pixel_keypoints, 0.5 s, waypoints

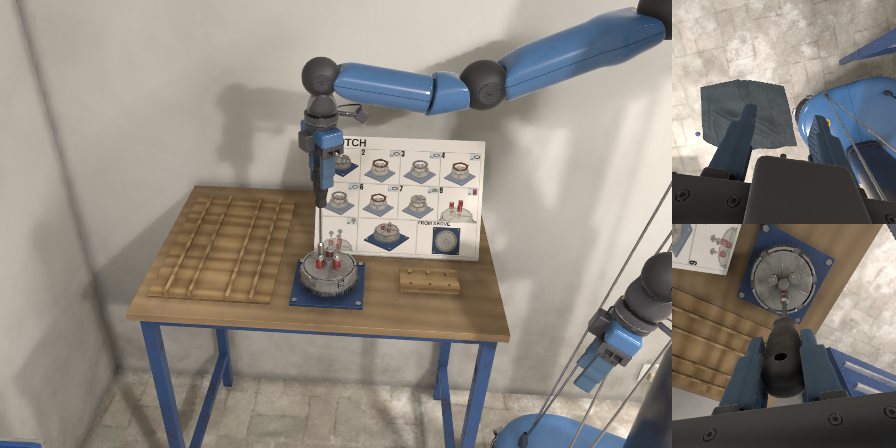R -30 -97 1264, -1 83 56, 52 48 -71, 31. L 430 255 1021, -35 79 51, 42 -35 83, 50. Base. Camera 920, 1 -83 -56

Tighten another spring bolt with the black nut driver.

R483352501473430485492428517 L789647500 B500500500
